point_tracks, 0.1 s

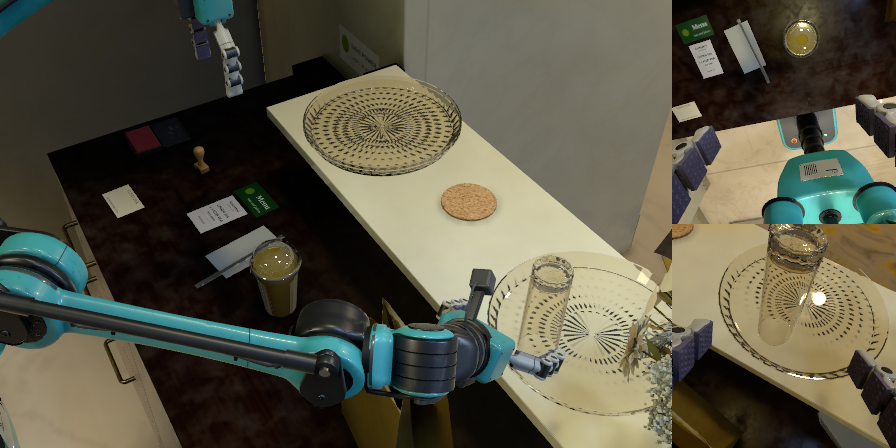R 236 142 1049, 56 0 83, 75 43 -51, 116. L -185 -234 1261, 4 74 67, 48 58 -66, 116. Camera 952, -4 -74 -67
0: (476.3, 342.7, 0.950)
1: (471.1, 306.2, 1.084)
2: (560.4, 357.5, 1.015)
10: (206.8, 4.6, 1.180)
11: (234.8, 95.0, 1.216)
12: (201.8, 55.6, 1.306)

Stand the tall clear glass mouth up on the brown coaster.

0: (477.3, 343.5, 0.955)
1: (473.2, 304.9, 1.088)
2: (562.4, 355.6, 1.018)
10: (206.7, 4.6, 1.180)
11: (234.8, 95.0, 1.216)
12: (201.9, 55.7, 1.306)
